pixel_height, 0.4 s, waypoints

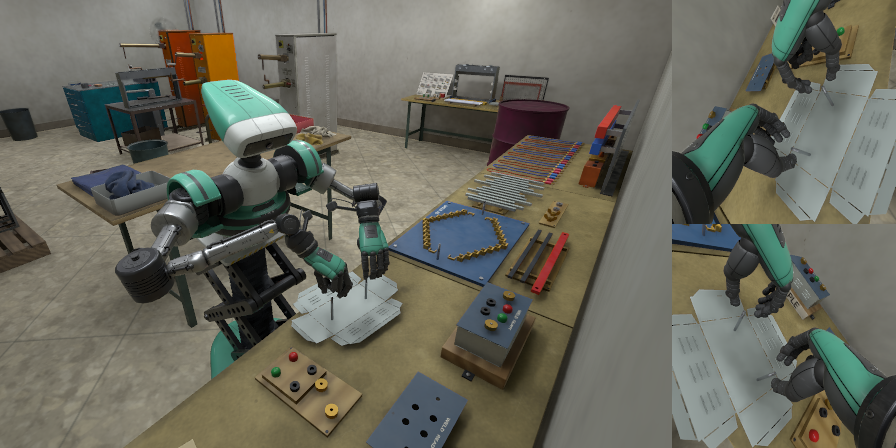R -16 617 768, 1 100 0, 97 -1 -23, 28, tips 15 25 125, 23 68 125, 6 68 125, -10 40 66, -21 39 60. L 79 618 855, 1 100 0, -11 0 99, 28, tips 15 -26 124, 21 -68 125, 4 -68 125, -12 -69 122, -27 -71 109. Base. Camera 721, -1 48 88, 100 1 0

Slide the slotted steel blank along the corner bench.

R331293092500500500493t500504499i500497500m500497500r500500500l500500499 L365273092500500500494t500497500i500501500m500502500r500504500l500504500 B500500500
